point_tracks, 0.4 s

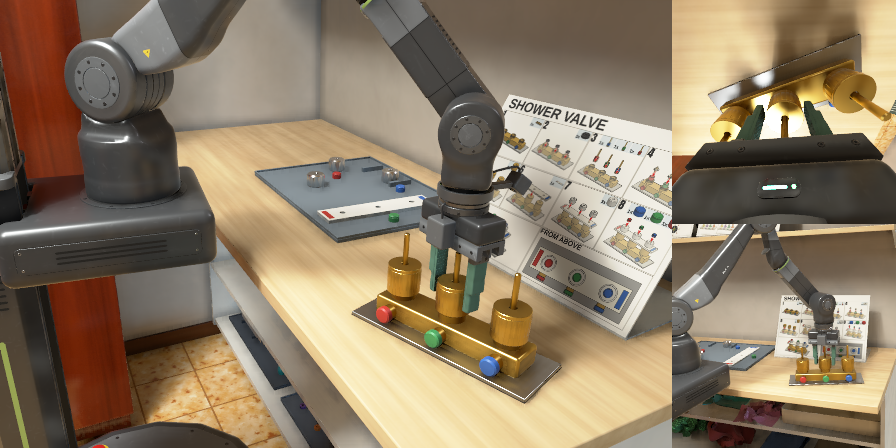R 159 91 787, -2 92 38, 51 34 -79, 56. Base. Camera 1258, 2 -92 -38
0: (462.1, 207.7, 0.741)
1: (434.6, 278.9, 0.818)
2: (472.7, 303.3, 0.757)
base: (0.000, 0.000, 0.000)

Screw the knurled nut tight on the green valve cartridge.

0: (462.1, 207.6, 0.741)
1: (424.3, 287.9, 0.793)
2: (481.7, 293.3, 0.782)
